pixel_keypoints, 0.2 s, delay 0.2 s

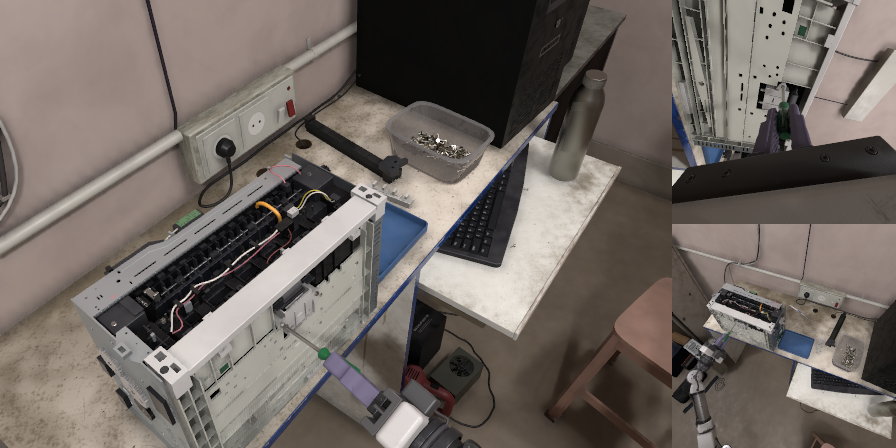R 4 166 654, -70 -53 48, -31 -38 -87, 15. Camera 1521, -1 -71 -70

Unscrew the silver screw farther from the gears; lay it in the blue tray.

R583811517506700488496714513
